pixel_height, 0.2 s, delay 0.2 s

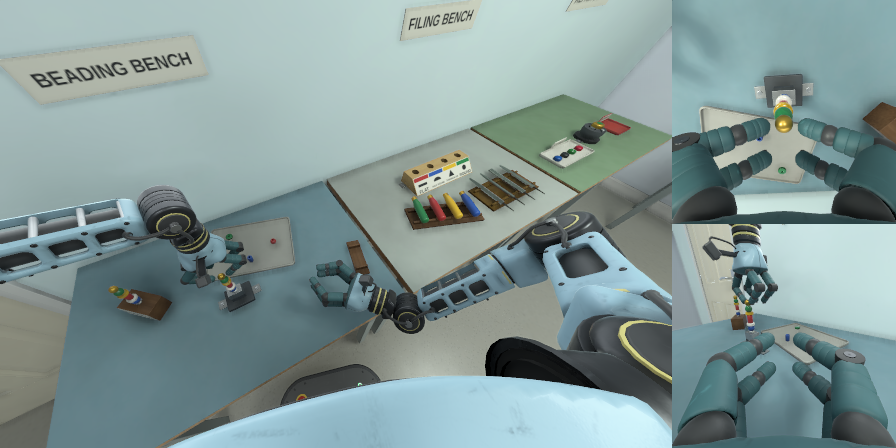R -42 519 230, -93 0 37, 37 1 93, 18, tips 19 -17 132, 19 17 131, -19 17 131, -19 -17 131. L -272 496 235, 0 100 0, -91 0 -41, 23, tips 19 20 109, 19 -20 109, -19 -19 109, -19 19 109. Base. Camera 616, 0 79 61, 100 0 0

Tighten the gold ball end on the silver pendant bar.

R318277097500500500501t500499500i500500500m500500500r500500500 L222271117500500500486t500492500i500508500m500508500r500492500 B500500500
